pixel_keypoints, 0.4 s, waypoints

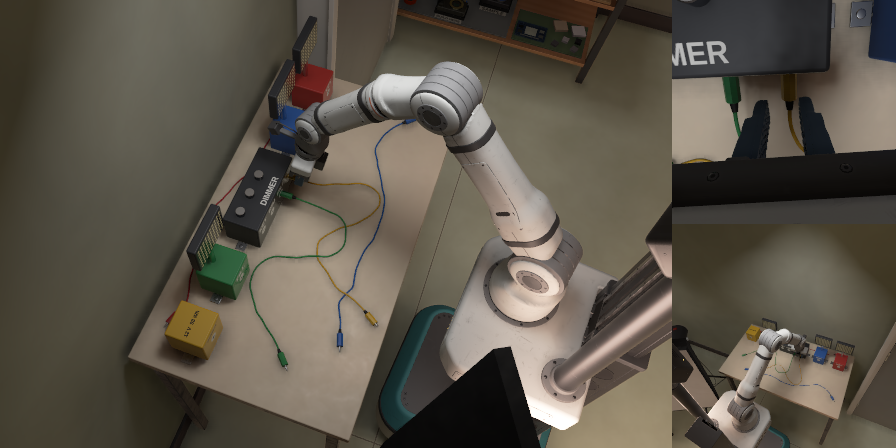R -83 -117 1583, -18 43 89, 30 -83 46, 25. Base. Camera 1416, 3 -47 -88

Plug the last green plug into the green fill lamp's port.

R477406474468459473469434474
